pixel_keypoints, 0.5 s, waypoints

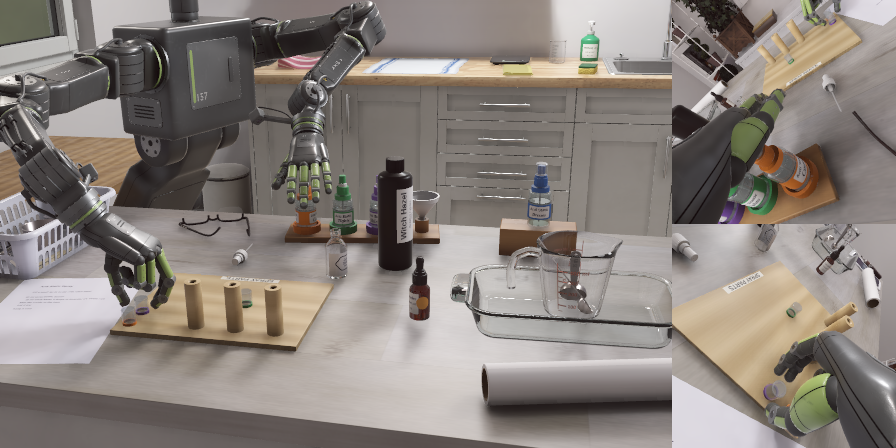R -293 110 1180, 2 94 33, 100 -1 -3, 33, tips 15 23 125, 24 70 125, 6 71 125, -10 40 66, -21 39 59. L -66 -36 1501, 4 99 16, 2 -16 99, 28, tips 56 -104 74, 27 -143 97, 4 -150 106, -17 -145 97, -40 -122 85. Base. Camera 512, -3 -95 -32

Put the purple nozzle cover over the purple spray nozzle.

R297498501289611501320610501t500500500i500501500m500500500r500500500l500501500 L462376500466468498464473502t501500500m500497496r500500501 B500500500
